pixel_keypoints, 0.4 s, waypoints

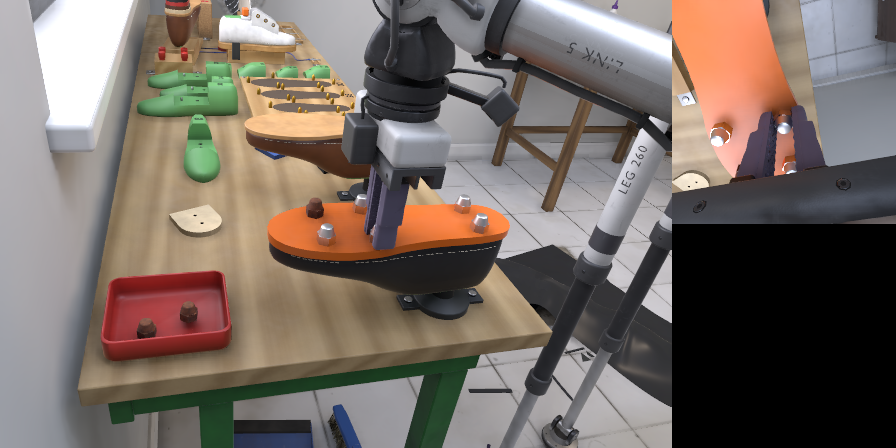R 43 5 509, -10 84 53, 26 53 -81, 16. Camera 395, 10 -84 -53

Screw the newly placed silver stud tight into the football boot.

R562329502534485514550528489
